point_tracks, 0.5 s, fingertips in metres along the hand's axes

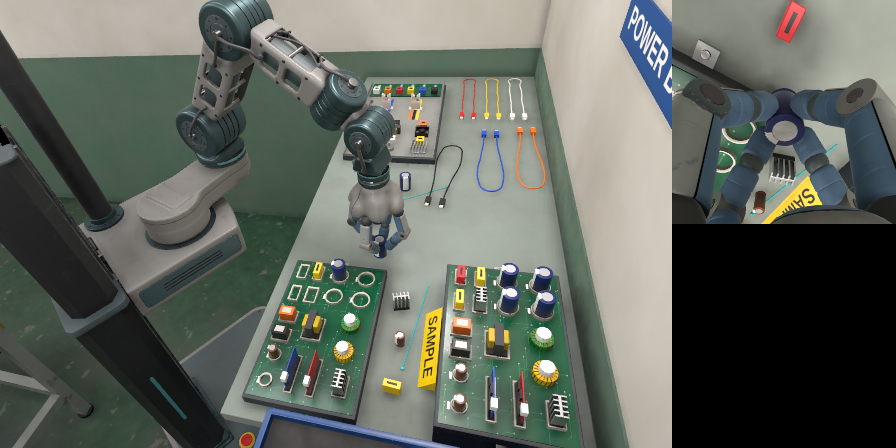R 91 34 901, 13 73 67, 88 23 -42, 22, tips 0 -20 156, 20 0 158, 0 22 157, -21 0 156. Base. Camera 1531, -12 -73 -68
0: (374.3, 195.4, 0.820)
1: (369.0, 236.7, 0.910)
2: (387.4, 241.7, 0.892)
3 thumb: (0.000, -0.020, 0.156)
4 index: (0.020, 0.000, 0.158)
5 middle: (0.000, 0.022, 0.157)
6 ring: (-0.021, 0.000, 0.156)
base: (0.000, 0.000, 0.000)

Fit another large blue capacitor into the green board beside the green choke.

0: (362.3, 218.6, 0.777)
1: (364.2, 258.2, 0.867)
2: (370.3, 267.2, 0.848)
3 thumb: (0.000, 0.008, 0.138)
4 index: (-0.022, 0.000, 0.125)
5 middle: (0.000, -0.020, 0.125)
6 ring: (0.019, 0.000, 0.126)
